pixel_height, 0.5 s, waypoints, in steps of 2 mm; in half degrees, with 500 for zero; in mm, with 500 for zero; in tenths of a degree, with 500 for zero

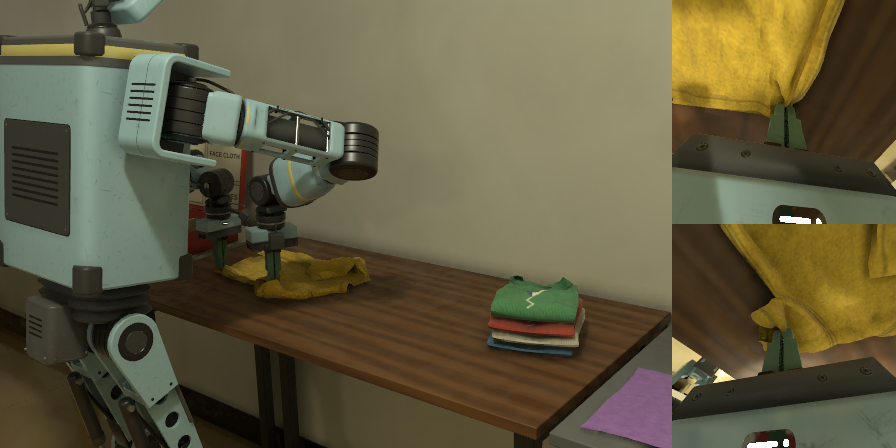R -171 576 1725, -2 100 -2, 92 2 39, 2. L -323 599 1925, -2 100 -4, -66 -5 -75, 2. Base. Camera 1408, -1 26 97, 100 5 0

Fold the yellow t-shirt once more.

R283259432496472506498 L224256411491500509498 B500500500
